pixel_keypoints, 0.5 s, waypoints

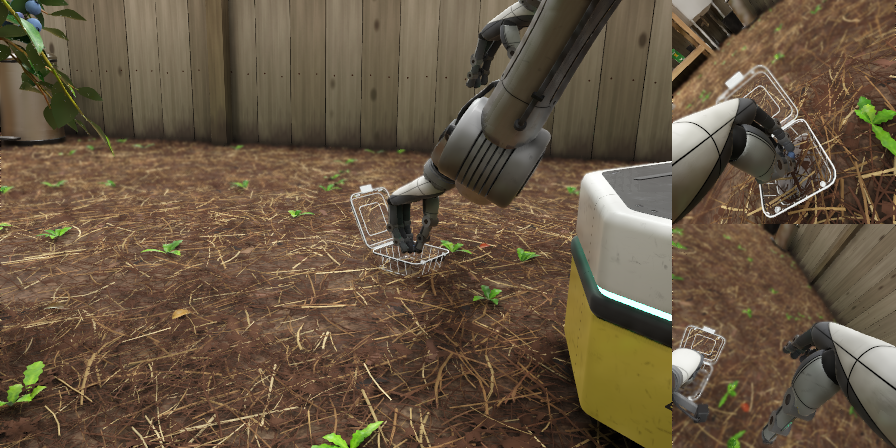R 300 -265 1183, -1 96 27, -51 -23 83, 104, tips 9 -10 133, 25 112 135, 7 113 135, -11 113 131. L 148 38 1204, -1 96 27, 73 19 -66, 1, tips 17 -40 134, 25 -63 136, 6 -51 135, -11 -52 132. Camera 407, 1 -96 -27

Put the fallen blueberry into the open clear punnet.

R663186500683289500636285500 L578454506578547508573545505t500497499i499502499m500501500r500500500
